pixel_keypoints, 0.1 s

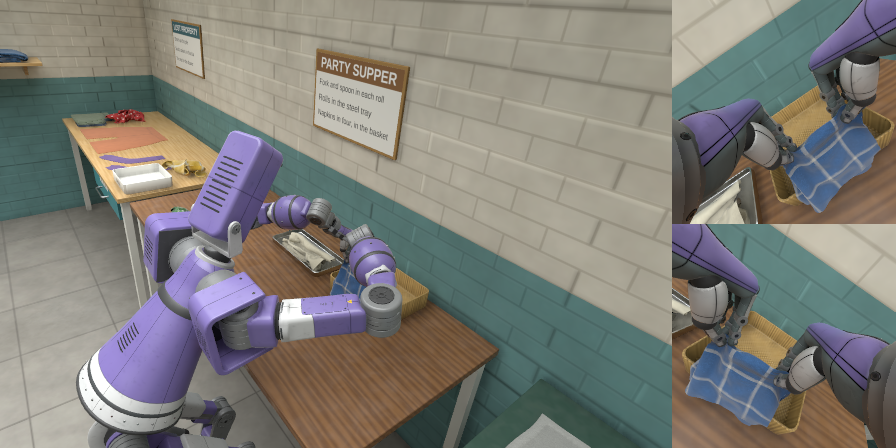R 114 163 1361, -11 83 55, 71 -33 63, 0, tips 16 37 124, 21 50 126, 4 48 125, -13 47 122. L 50 120 1432, 3 91 41, -86 23 -46, 0, tips 15 -36 125, 26 -47 124, 5 -50 125, -12 -44 120. Base. Camera 937, 7 -88 -46

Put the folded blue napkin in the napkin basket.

R543533513534578510539573514t501522491i498485493m500496497r500500500 L517507513515554512520552512t502477491i494510495m500507496r500500500 B500500500
